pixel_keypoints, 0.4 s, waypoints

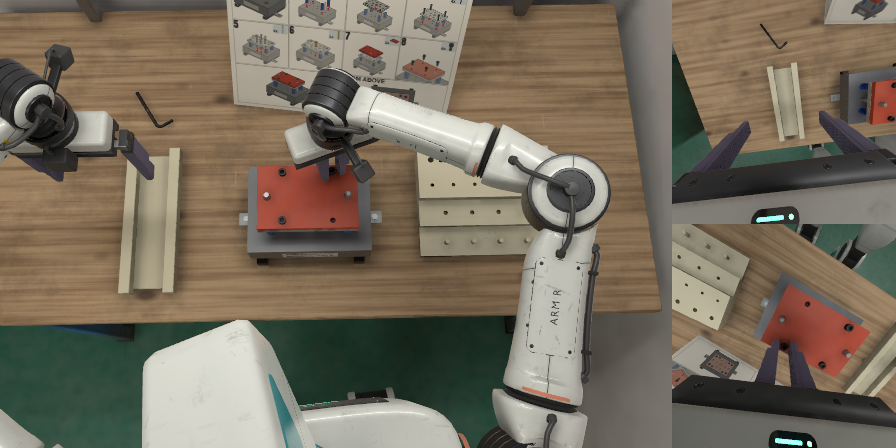R -7 -92 998, -1 25 97, -93 34 -10, 18. L -357 -81 913, -1 25 97, 100 -2 1, 128. Base. Camera 1104, 1 -25 -97

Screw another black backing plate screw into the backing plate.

R495376500503405502487430498 L235375499
